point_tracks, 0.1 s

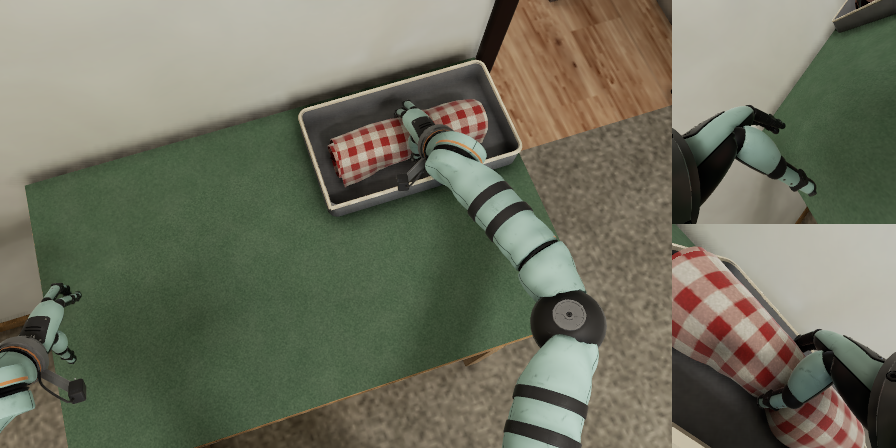R 130 -156 1115, -5 15 99, -30 -94 13, 64, tips 13 3 104, 18 79 105, 3 80 105. L -390 151 913, 1 25 97, 7 97 -25, 81, tips 13 8 104, 18 -85 106, 3 -87 105. Camera 1041, -1 -33 -94
0: (419.2, 115.0, 0.996)
1: (414.6, 158.3, 1.109)
2: (399.7, 114.9, 1.120)
3: (0.013, 0.003, 0.104)
4: (0.018, 0.079, 0.105)
5: (0.003, 0.080, 0.105)
10: (31.6, 316.7, 0.796)
11: (69.4, 359.9, 0.900)
12: (72.0, 291.2, 0.925)
13: (0.013, 0.008, 0.104)
14: (0.018, -0.085, 0.106)
15: (0.003, -0.087, 0.105)

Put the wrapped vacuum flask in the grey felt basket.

0: (420.2, 119.4, 0.997)
1: (413.8, 158.9, 1.111)
2: (401.4, 123.0, 1.120)
3: (0.017, 0.051, 0.090)
4: (0.017, 0.045, 0.100)
5: (0.003, 0.059, 0.103)
10: (31.6, 316.7, 0.797)
11: (69.4, 359.9, 0.900)
12: (72.1, 291.2, 0.925)
14: (0.018, -0.087, 0.106)
